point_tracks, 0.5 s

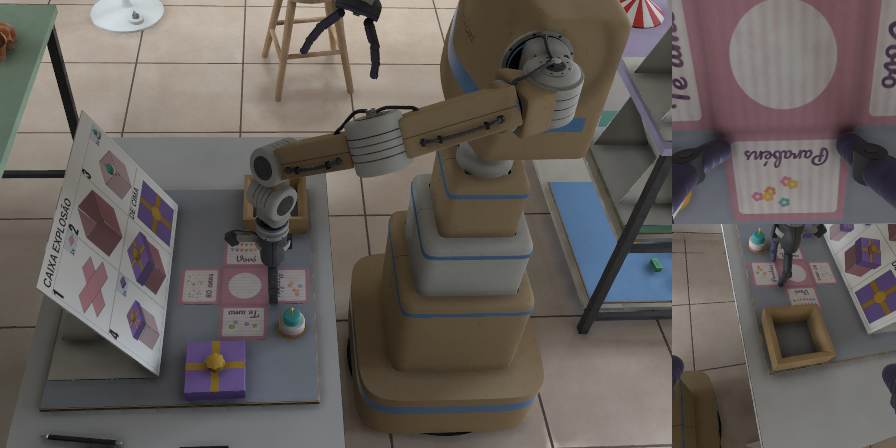R 8 -330 1534, -33 94 3, -94 -33 -4, 126, tips 0 -74 146, 0 74 147. L -122 112 1493, -5 68 73, -6 -73 68, 69, tips 0 42 146, 0 -43 146. Base. Camera 1203, 5 -68 -73
0: (358.7, 1.7, 1.530)
1: (373.3, 70.9, 1.536)
2: (304.6, 46.5, 1.531)
3: (0.000, -0.074, 0.146)
4: (0.000, 0.074, 0.147)
10: (271.7, 239.5, 1.406)
11: (272.5, 263.0, 1.523)
12: (272.6, 298.5, 1.463)
13: (0.000, 0.042, 0.146)
14: (0.000, -0.043, 0.146)
base: (0.000, 0.000, 0.000)

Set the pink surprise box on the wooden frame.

0: (358.7, 1.8, 1.530)
1: (373.3, 70.9, 1.536)
2: (304.6, 46.5, 1.531)
10: (273.0, 217.3, 1.376)
11: (273.8, 245.6, 1.489)
12: (273.9, 275.2, 1.439)
13: (0.000, 0.035, 0.145)
14: (0.000, -0.027, 0.145)
